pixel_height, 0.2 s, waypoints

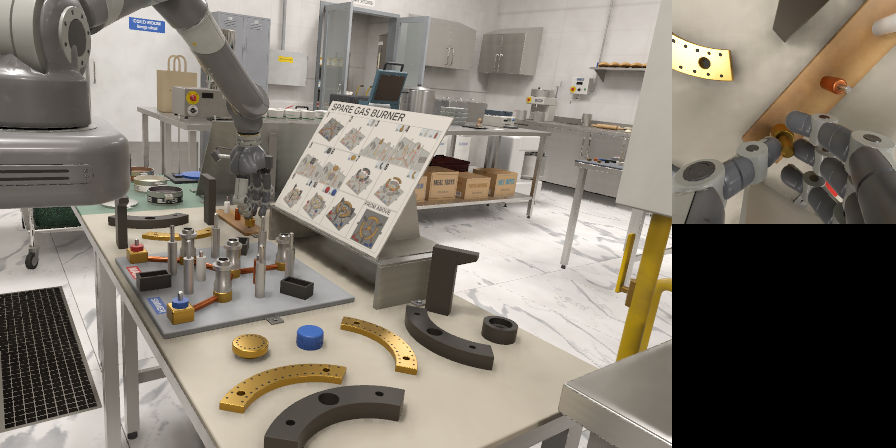R -200 345 1333, 4 99 12, 29 -12 95, 9, tips 0 -14 175, 30 10 176, 0 18 178, -30 8 176. Base. Camera 405, 2 27 96, 100 -8 0

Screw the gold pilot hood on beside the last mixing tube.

R249199087500494500491t500508497i500499500m500490497r500499500
